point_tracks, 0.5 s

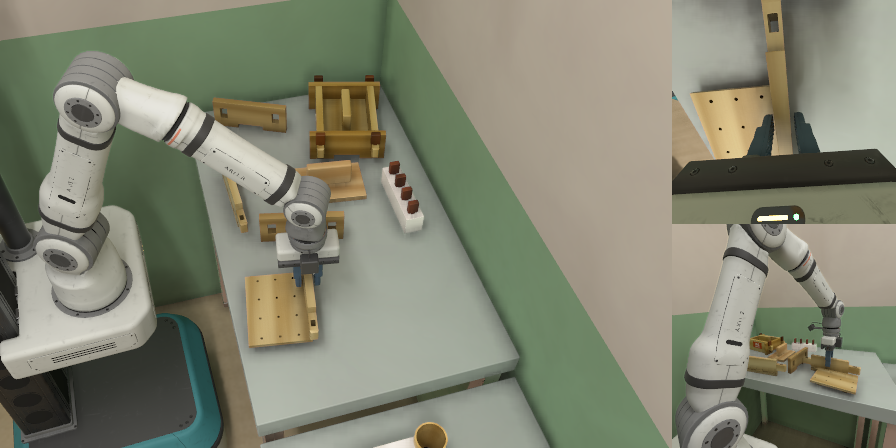R -54 105 1344, -3 63 77, 99 -8 10, 25. Base. Camera 1152, 3 -64 -77
0: (306.5, 239.2, 1.251)
1: (295.0, 278.7, 1.342)
2: (318.4, 276.7, 1.346)
base: (0.000, 0.000, 0.000)

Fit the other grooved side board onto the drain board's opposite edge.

0: (294.1, 202.9, 1.227)
1: (278.3, 246.2, 1.317)
2: (312.1, 243.2, 1.324)
